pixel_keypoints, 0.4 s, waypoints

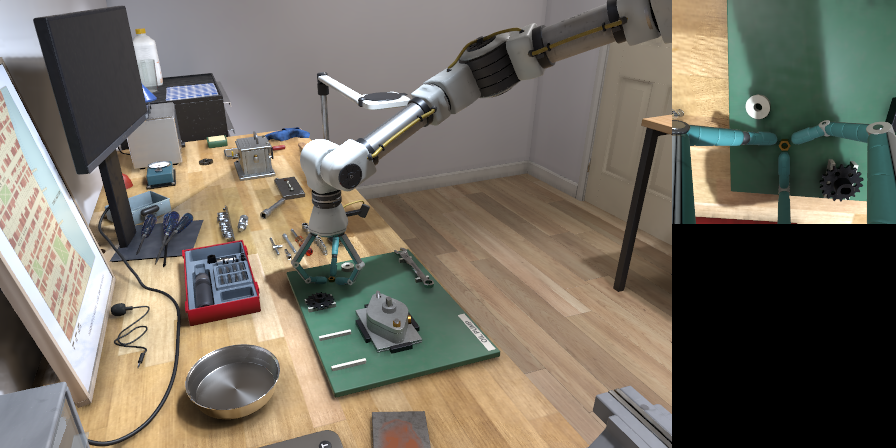R -8 141 1125, 5 90 43, -15 43 -89, 22, tips 0 -17 167, 15 9 168, -15 9 167. Base. Camera 605, -5 -90 -43

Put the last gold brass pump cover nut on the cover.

R492524501497590498494603504t500504501i496497500m504497500 B500500500
